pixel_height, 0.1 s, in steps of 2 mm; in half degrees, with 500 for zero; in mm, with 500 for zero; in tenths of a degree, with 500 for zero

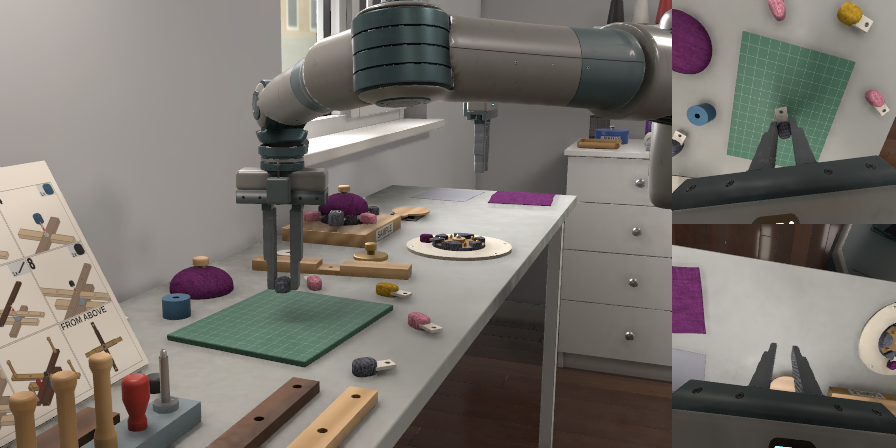R 355 263 1984, 0 100 0, -39 0 -92, 27. L -79 323 1167, -1 100 -1, 99 0 -10, 22. Base. Camera 1195, 0 20 98, 100 1 0

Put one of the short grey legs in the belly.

R480166466 L310268436501517499478 B500500500
